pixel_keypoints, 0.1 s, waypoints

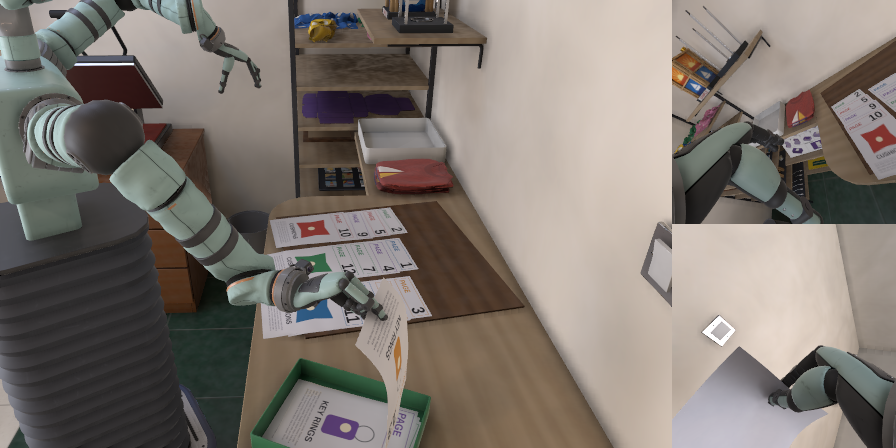R 57 127 733, 81 58 -1, 37 -54 -76, 0, tips 13 35 105, 14 45 106, 6 37 58. L -241 -345 1333, 0 87 49, -84 27 -47, 81, tips 13 10 103, 18 -89 104, 3 -90 105. Base. Camera 722, 0 -87 -49

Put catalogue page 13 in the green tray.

R471569492538650494545639490t500505499i500494498m500500500 L399220500385299500422290500 B499500500
